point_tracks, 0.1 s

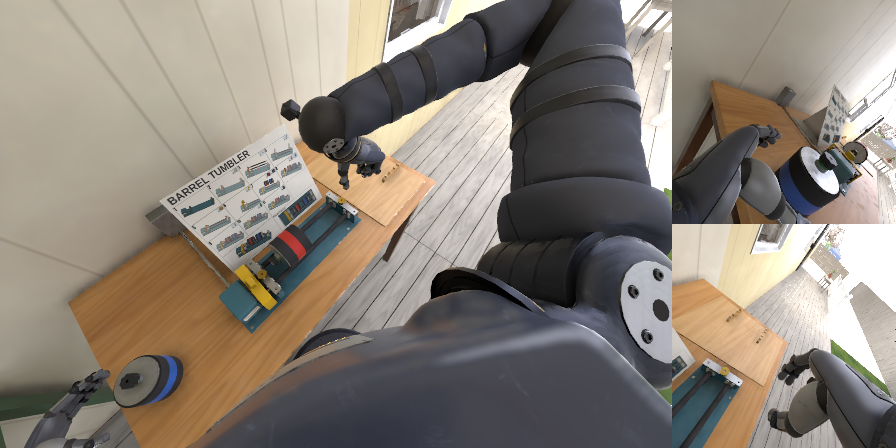R 43 -109 526, 0 53 85, 67 -63 39, 42, tips 15 18 124, 23 75 125, 6 75 125, -10 40 66, -22 39 60. L -520 401 499, 82 -30 49, 53 72 -44, 96, tips 15 18 119, 21 -112 120, 4 -112 122, -13 -113 118, -28 -110 98. Base. Camera 1555, 0 -52 -85
0: (357.8, 132.0, 0.424)
1: (344.7, 184.0, 0.514)
2: (361.6, 169.5, 0.538)
3: (0.015, 0.018, 0.124)
4: (0.023, 0.075, 0.125)
5: (0.006, 0.075, 0.125)
6: (-0.010, 0.040, 0.066)
7: (-0.022, 0.039, 0.060)
10: (20.4, 445.5, 0.440)
11: (103.5, 432.8, 0.473)
12: (99.9, 376.4, 0.525)
13: (0.015, 0.018, 0.119)
14: (0.021, -0.112, 0.120)
15: (0.004, -0.112, 0.122)
16: (-0.013, -0.113, 0.118)
17: (-0.028, -0.110, 0.098)
base: (0.000, 0.000, 0.000)

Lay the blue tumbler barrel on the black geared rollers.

0: (357.7, 132.0, 0.424)
1: (344.7, 183.9, 0.514)
2: (361.6, 169.5, 0.538)
3: (0.015, 0.019, 0.124)
4: (0.023, 0.076, 0.126)
6: (-0.010, 0.040, 0.065)
7: (-0.021, 0.039, 0.059)
10: (24.5, 443.0, 0.443)
11: (106.8, 430.5, 0.476)
12: (103.0, 374.6, 0.527)
13: (0.015, 0.019, 0.120)
14: (0.021, -0.113, 0.120)
17: (-0.028, -0.110, 0.097)
